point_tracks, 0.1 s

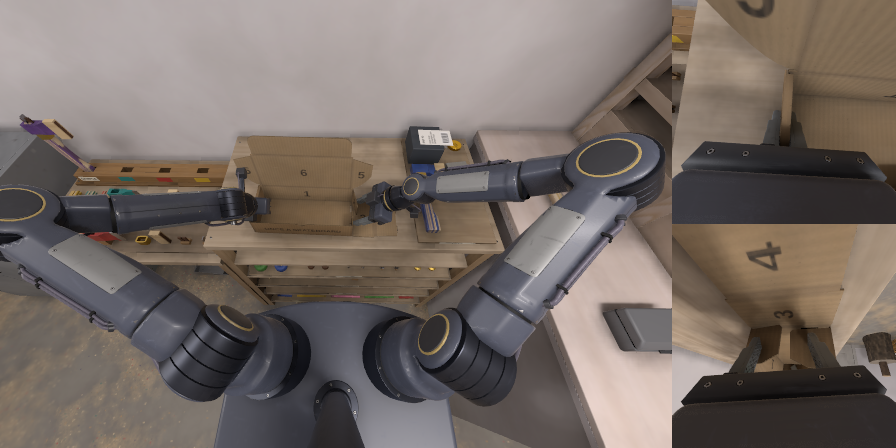R 73 -39 776, -60 21 77, -16 91 -37, 67. L -248 -59 811, 2 -6 100, 100 5 -1, 9. Base. Head 1 60. Camera 693, 0 -50 -86
0: (387.2, 199.9, 0.683)
1: (359.8, 198.5, 0.792)
2: (356.3, 223.3, 0.759)
10: (245.9, 204.4, 0.691)
11: (264.1, 205.2, 0.811)
12: (255.2, 204.8, 0.811)
base: (0.000, 0.000, 0.000)
head: (0.016, 1.043)

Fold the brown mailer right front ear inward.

0: (371.7, 197.3, 0.675)
1: (351.1, 197.7, 0.792)
2: (347.6, 222.9, 0.763)
10: (246.6, 206.8, 0.697)
11: (263.3, 206.2, 0.816)
12: (257.3, 205.9, 0.817)
